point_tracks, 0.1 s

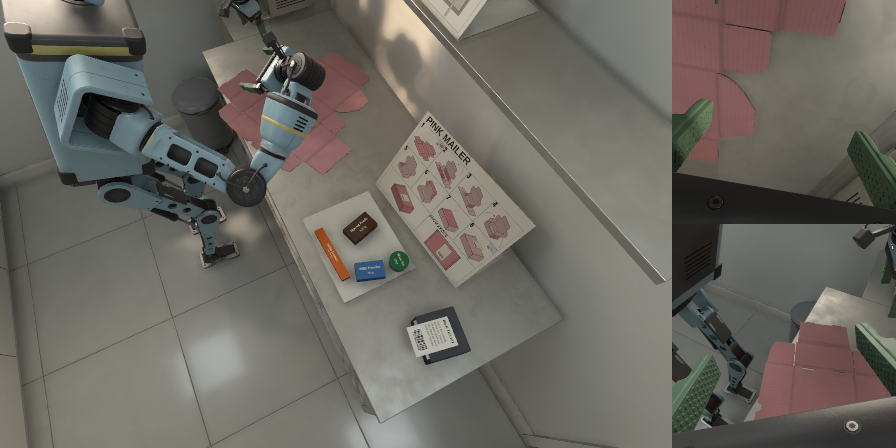R -218 -425 1019, -71 -31 64, 50 -86 14, 110. L -287 -683 1305, 12 33 94, -67 -67 32, 110. Base. Camera 1071, 0 -43 -90
0: (282.4, 69.6, 0.942)
1: (242.8, 86.8, 1.010)
2: (267.9, 48.8, 1.028)
10: (240.8, -2.8, 1.192)
11: (242.1, 18.7, 1.326)
12: (264.5, 37.3, 1.284)
base: (0.000, 0.000, 0.000)

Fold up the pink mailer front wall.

0: (280.8, 71.7, 0.953)
1: (253.0, 99.5, 1.046)
2: (268.8, 56.5, 1.050)
10: (240.8, -2.8, 1.193)
11: (242.1, 18.7, 1.326)
12: (264.5, 37.3, 1.284)
